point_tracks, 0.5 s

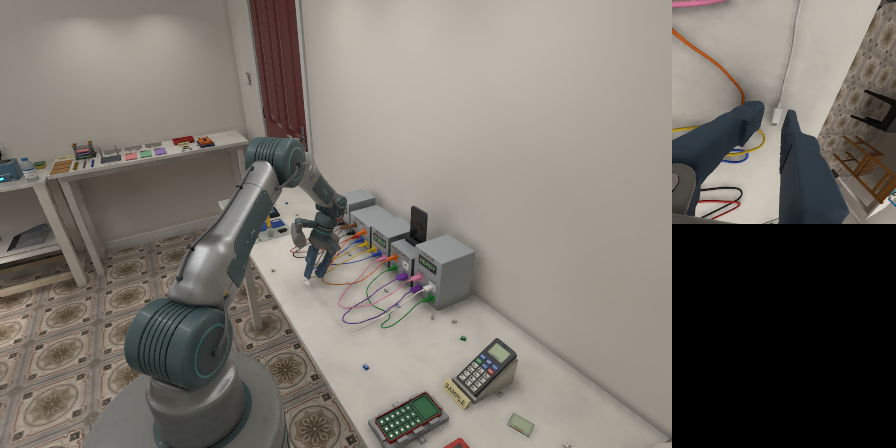R -87 164 1259, -29 91 29, -85 -11 -52, 26. Base. Camera 776, -5 -88 -47
0: (318.6, 240.0, 1.225)
1: (314.5, 273.2, 1.271)
2: (302.0, 272.6, 1.247)
base: (0.000, 0.000, 0.000)

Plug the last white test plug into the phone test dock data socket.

0: (316.0, 248.5, 1.235)
1: (310.4, 281.3, 1.276)
2: (301.6, 281.1, 1.258)
